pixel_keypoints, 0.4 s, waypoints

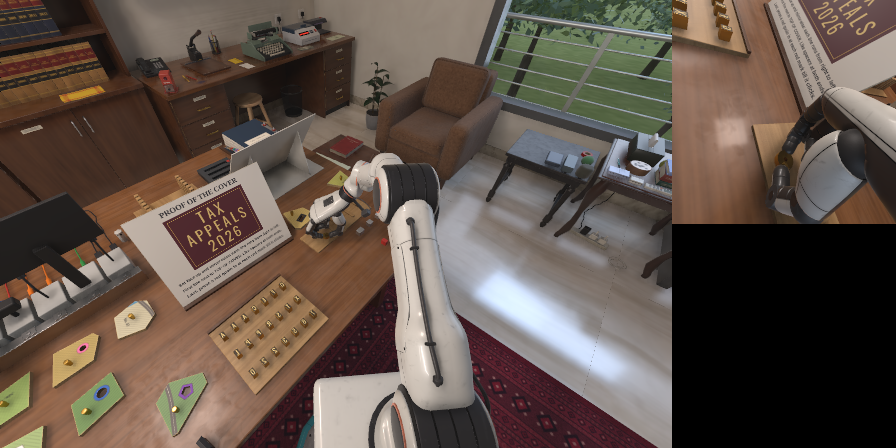R -38 49 1046, 0 68 73, -99 9 -9, 7, tips 25 46 154, 25 86 156, 9 62 91, -14 58 81, -31 59 73. Base. Camera 808, 0 -68 -73

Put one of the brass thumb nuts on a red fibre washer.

R491479469494513470490513473t501508497i501492497m500502498r499503498l500500499
